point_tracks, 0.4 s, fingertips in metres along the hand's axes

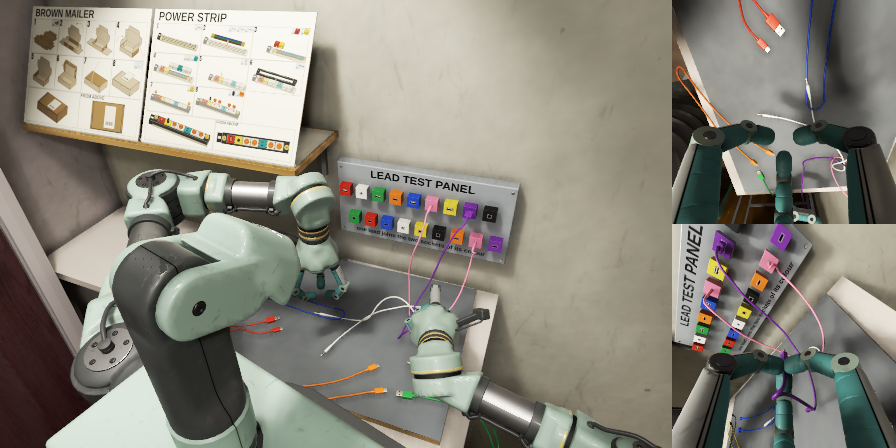R 198 162 928, 17 -30 94, 2 95 30, 2, tips 0 -8 132, 8 4 132, -9 6 134. L -31 148 962, 7 83 55, -3 -55 83, 23, tips 0 20 133, 17 -10 133, -17 -10 132. Base. Camera 799, -6 -83 -56
0: (434.3, 333.7, 0.815)
1: (432.7, 297.8, 0.925)
2: (432.2, 307.6, 0.931)
3 thumb: (0.000, -0.008, 0.132)
4 index: (0.008, 0.004, 0.132)
5 middle: (-0.009, 0.006, 0.134)
10: (314.9, 247.5, 0.896)
11: (320.2, 286.4, 0.980)
12: (320.2, 300.2, 0.944)
13 thumb: (0.000, 0.020, 0.133)
14 index: (0.017, -0.010, 0.133)
15 middle: (-0.017, -0.010, 0.132)
base: (0.000, 0.000, 0.000)

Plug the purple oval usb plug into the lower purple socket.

0: (468.9, 323.2, 0.841)
1: (479.9, 275.9, 0.921)
2: (478.8, 282.9, 0.933)
3 thumb: (0.000, 0.002, 0.124)
4 index: (-0.007, -0.004, 0.118)
5 middle: (0.007, -0.004, 0.119)
10: (304.8, 247.6, 0.894)
11: (310.7, 285.9, 0.980)
12: (310.3, 299.9, 0.944)
15 middle: (-0.016, -0.009, 0.133)
